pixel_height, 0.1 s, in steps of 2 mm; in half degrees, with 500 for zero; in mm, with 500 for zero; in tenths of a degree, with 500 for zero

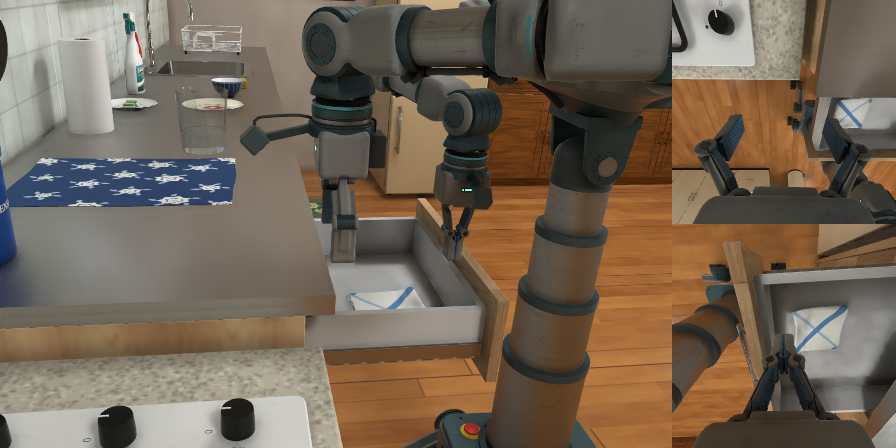R 199 382 831, -1 100 -1, -99 -1 -13, 0. L 11 271 605, 0 100 1, -11 -1 99, 96. Base. Camera 1290, 1 38 92, 100 -4 0

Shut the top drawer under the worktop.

R483259453501500493500 L336240510500500500500 B500500500
